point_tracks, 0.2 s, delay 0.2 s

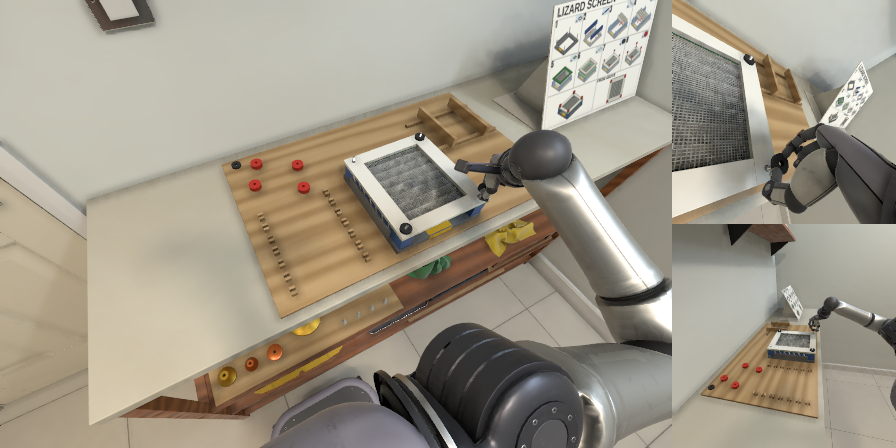R 302 -69 587, 0 56 83, 41 -75 51, 10, tips 15 23 90, 15 54 91, 5 37 54, -8 36 48. Base. Head -27 56. Camera 1416, 0 -57 -83
0: (513.2, 142.4, 0.487)
1: (482.1, 194.4, 0.579)
2: (484.2, 184.3, 0.594)
3: (0.015, 0.023, 0.090)
4: (0.015, 0.054, 0.091)
5: (0.005, 0.037, 0.054)
6: (-0.008, 0.036, 0.048)
base: (0.000, 0.000, 0.000)
head: (-0.464, 0.970)

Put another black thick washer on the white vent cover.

0: (509.4, 148.6, 0.497)
1: (479.8, 197.1, 0.590)
2: (481.2, 190.3, 0.601)
3: (0.015, 0.026, 0.089)
4: (0.015, 0.051, 0.090)
5: (0.005, 0.037, 0.055)
